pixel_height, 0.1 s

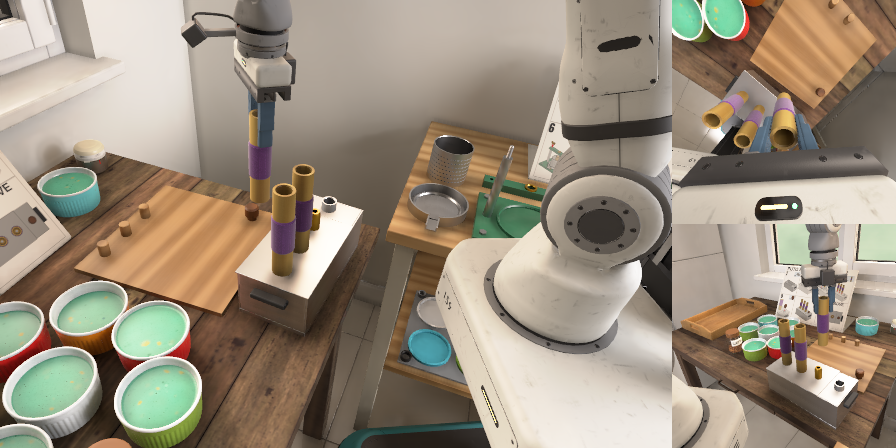R -82 330 626, -2 100 0, -42 -1 91, 30. Base. Camera 561, 6 62 78, 100 -9 0

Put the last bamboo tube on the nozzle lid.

R296130238500502499471 B500500500
